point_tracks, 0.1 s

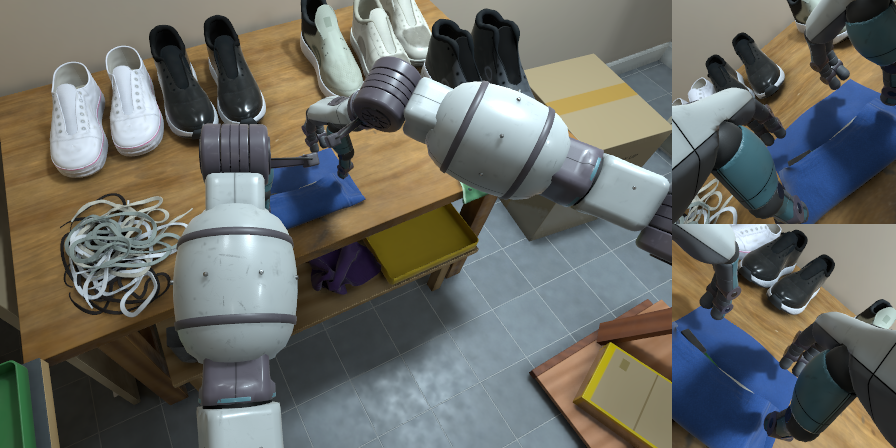R -12 -133 899, -1 56 83, -58 -68 45, 64, tips 21 15 153, 30 100 155, 6 101 154. L -142 -61 838, -1 56 83, 27 80 -54, 92, tips 21 -2 153, 30 -114 155, 6 -114 155. Base. Camera 1495, 1 -56 -83
0: (329.1, 108.8, 0.799)
1: (341.5, 169.0, 0.880)
2: (316.8, 142.8, 0.918)
3: (0.021, 0.015, 0.153)
4: (0.030, 0.100, 0.155)
5: (0.006, 0.101, 0.154)
10: (248.3, 143.7, 0.739)
11: (263.2, 213.8, 0.808)
12: (252.7, 167.5, 0.868)
13: (0.021, -0.002, 0.153)
14: (0.030, -0.114, 0.155)
15: (0.006, -0.114, 0.155)
base: (0.000, 0.000, 0.000)

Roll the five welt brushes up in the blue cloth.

0: (327.7, 106.5, 0.803)
1: (340.3, 166.8, 0.883)
2: (315.5, 140.5, 0.921)
3: (0.022, 0.015, 0.153)
4: (0.030, 0.101, 0.154)
5: (0.006, 0.100, 0.154)
10: (249.9, 143.6, 0.737)
11: (264.7, 213.8, 0.807)
12: (254.1, 167.6, 0.867)
13: (0.021, -0.002, 0.154)
